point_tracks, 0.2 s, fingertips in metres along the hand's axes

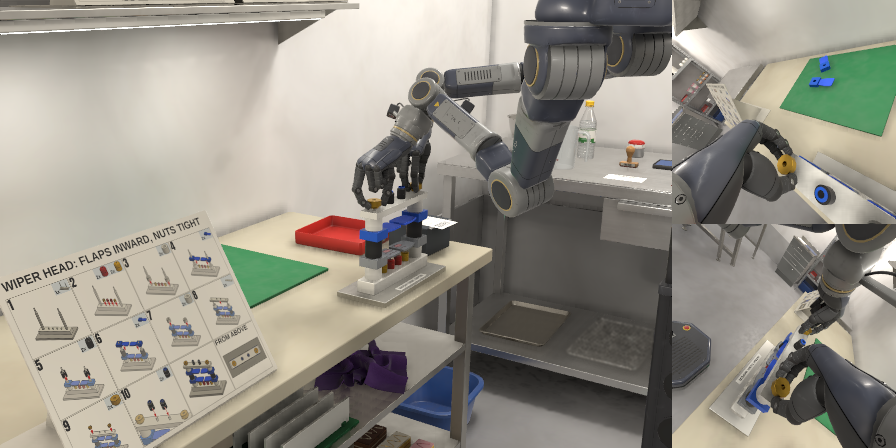R 179 -90 1813, 0 96 28, -47 25 -85, 25, tips 15 27 124, 25 67 125, 6 67 125, -10 43 56, -22 42 51. L 79 -49 1669, 0 96 29, 91 -11 39, 25, tips 15 -26 124, 24 -66 126, 6 -66 126, -10 -42 56, -22 -41 51. Base. Camera 1509, 0 -96 -28
0: (415.8, 130.6, 1.779)
1: (418.2, 181.2, 1.832)
2: (410.6, 185.4, 1.794)
3 thumb: (0.015, 0.027, 0.124)
4 index: (0.025, 0.067, 0.125)
5 middle: (0.006, 0.067, 0.125)
6 ring: (-0.010, 0.043, 0.056)
7 little: (-0.022, 0.042, 0.051)
10: (374.2, 142.5, 1.635)
11: (382.8, 198.4, 1.678)
12: (363.4, 200.6, 1.660)
13 thumb: (0.015, -0.026, 0.124)
14 index: (0.024, -0.066, 0.126)
15 middle: (0.006, -0.066, 0.126)
16 ring: (-0.010, -0.042, 0.056)
17 little: (-0.022, -0.041, 0.051)
base: (0.000, 0.000, 0.000)

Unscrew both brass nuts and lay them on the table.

0: (416.1, 130.5, 1.780)
1: (422.6, 181.6, 1.828)
2: (406.7, 185.0, 1.798)
3 thumb: (0.015, 0.025, 0.124)
4 index: (0.024, 0.069, 0.125)
5 middle: (0.006, 0.070, 0.125)
6 ring: (-0.011, 0.042, 0.056)
7 little: (-0.021, 0.042, 0.051)
10: (374.3, 142.6, 1.635)
11: (385.9, 199.5, 1.670)
12: (360.9, 199.6, 1.669)
13 thumb: (0.014, -0.022, 0.124)
14 index: (0.024, -0.070, 0.126)
15 middle: (0.006, -0.068, 0.126)
17 little: (-0.021, -0.041, 0.051)
